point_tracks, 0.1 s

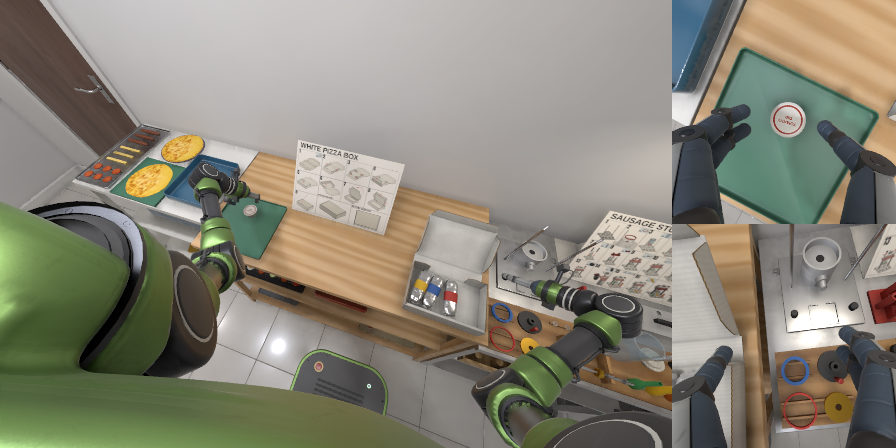R 621 192 799, 20 2 98, 93 30 -19, 117, tips 0 -67 145, 12 67 147, -12 66 147. L -374 -96 1018, -10 23 97, 99 1 10, 73, tips 0 46 145, 12 -44 146, -12 -44 146. Base. Camera 1736, 0 -55 -84
0: (552.4, 291.9, 0.681)
1: (505.1, 275.2, 0.812)
2: (551.2, 290.0, 0.785)
3: (0.000, -0.067, 0.145)
4: (0.012, 0.067, 0.147)
5: (-0.012, 0.066, 0.147)
10: (235.6, 189.1, 0.901)
11: (255.6, 199.8, 1.022)
12: (232.2, 199.5, 1.013)
13: (0.000, 0.046, 0.145)
14: (0.012, -0.044, 0.146)
15: (-0.012, -0.044, 0.146)
base: (0.000, 0.000, 0.000)

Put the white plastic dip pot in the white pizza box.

0: (552.4, 291.8, 0.681)
1: (505.1, 275.2, 0.812)
2: (551.1, 290.0, 0.785)
3: (0.000, -0.067, 0.146)
10: (237.8, 193.5, 0.926)
11: (257.3, 203.5, 1.047)
12: (234.3, 203.3, 1.038)
